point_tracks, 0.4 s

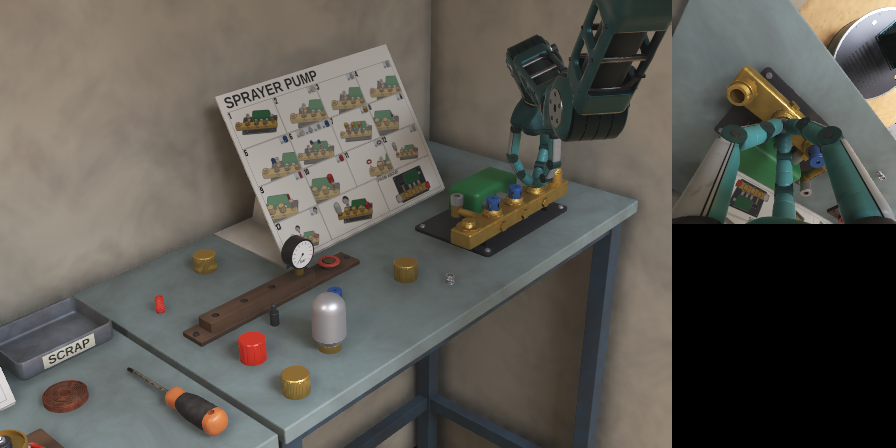R 354 -83 1593, 3 90 44, -50 39 -77, 4, tips 0 -11 152, 8 5 153, -9 5 153. Base. Camera 707, -3 -90 -44
0: (539.1, 112.0, 1.540)
1: (536.7, 174.0, 1.602)
2: (532.2, 178.8, 1.583)
3: (0.000, -0.011, 0.152)
4: (0.008, 0.005, 0.153)
5: (-0.009, 0.005, 0.153)
base: (0.000, 0.000, 0.000)

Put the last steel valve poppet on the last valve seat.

0: (539.0, 112.5, 1.540)
1: (537.2, 173.8, 1.604)
2: (531.6, 179.9, 1.581)
3: (0.000, -0.015, 0.152)
4: (0.012, 0.007, 0.153)
5: (-0.013, 0.007, 0.153)
